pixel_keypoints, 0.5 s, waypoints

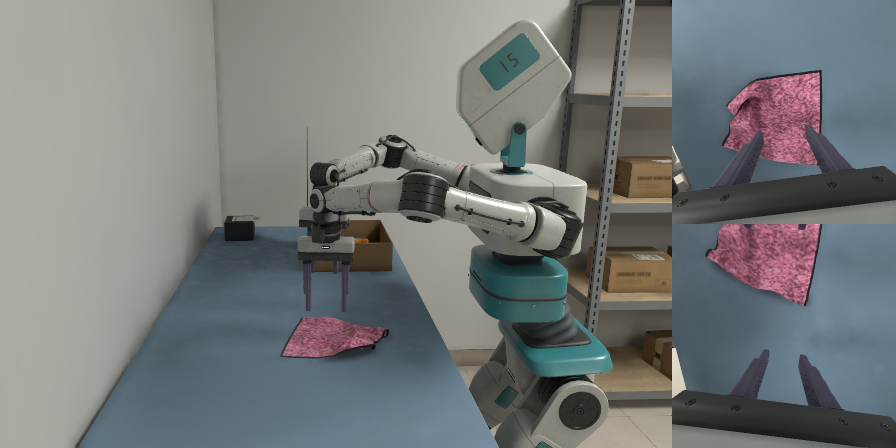R -32 120 1626, 0 97 24, -99 -4 16, 52. L -23 194 1417, -1 97 24, -100 -2 5, 73. Base. Camera 611, 0 -97 -24

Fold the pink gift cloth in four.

R484518460498585461471583460 L491556456473632451507629463 B500500500
